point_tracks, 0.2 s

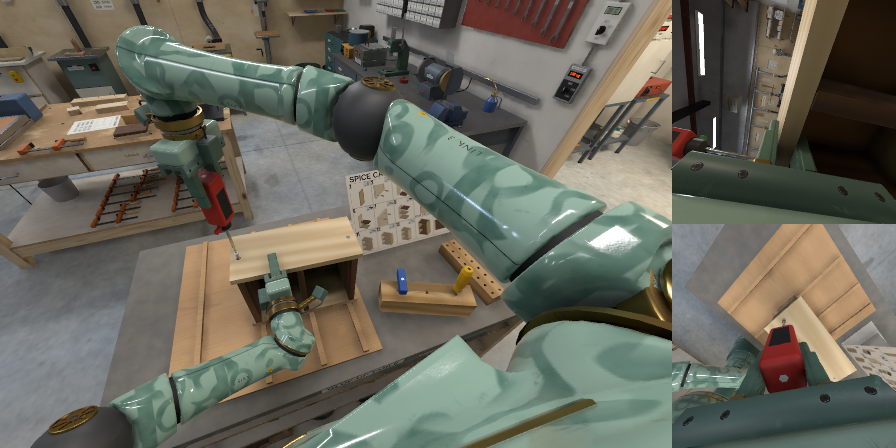R -236 -58 488, 0 71 70, 22 -69 69, 42. L -154 92 633, -33 -67 67, 0 71 71, 16. Base. Head -30 45. Camera 1627, 0 -71 -71
0: (184.5, 131.6, 0.404)
1: (201.0, 202.6, 0.467)
2: (219.1, 183.0, 0.510)
10: (281.5, 303.1, 0.553)
11: (273.5, 264.7, 0.646)
12: (271.1, 255.9, 0.621)
base: (0.000, 0.000, 0.000)
head: (-0.525, 0.786)

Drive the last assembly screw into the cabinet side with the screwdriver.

0: (186.3, 135.7, 0.410)
1: (208.5, 198.7, 0.486)
2: (214.8, 191.9, 0.501)
10: (281.5, 302.4, 0.553)
11: (272.9, 262.2, 0.640)
12: (271.5, 257.0, 0.625)
head: (-0.522, 0.785)
